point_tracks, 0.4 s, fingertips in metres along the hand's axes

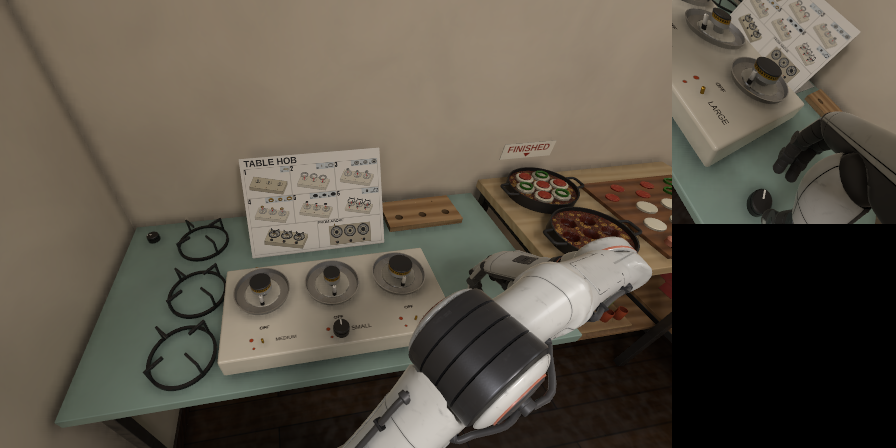R 376 197 805, -1 75 66, -52 -57 64, 48, tips 21 32 177, 34 101 178, 9 101 178, -14 57 94, -30 55 85. Base. Camera 762, 0 -74 -67
0: (505.7, 271.4, 0.726)
1: (500.2, 313.6, 0.784)
2: (477.5, 293.5, 0.827)
3 thumb: (0.021, 0.032, 0.177)
4 index: (0.034, 0.101, 0.178)
5 middle: (0.009, 0.101, 0.178)
6 ring: (-0.014, 0.057, 0.094)
7 little: (-0.030, 0.055, 0.085)
base: (0.000, 0.000, 0.000)

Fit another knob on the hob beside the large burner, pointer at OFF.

0: (504.7, 276.1, 0.739)
1: (499.7, 317.3, 0.797)
2: (478.0, 297.0, 0.842)
